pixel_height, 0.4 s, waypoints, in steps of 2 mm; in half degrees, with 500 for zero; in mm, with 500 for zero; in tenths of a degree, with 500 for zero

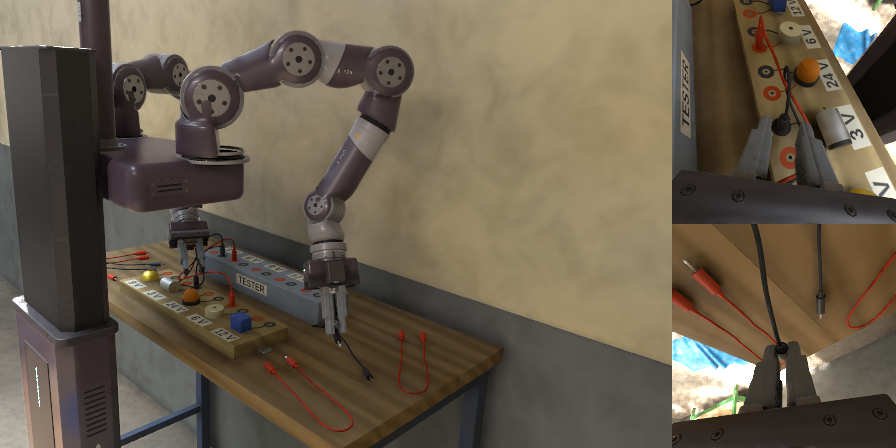R 19 433 947, 14 89 -44, 97 -2 25, 11. L -325 455 1307, 30 64 -70, -92 0 -40, 27. Base. Camera 1348, 1 25 97, 100 -5 0

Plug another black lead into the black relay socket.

R318298481534503507489 L191257456506507496499 B500500499
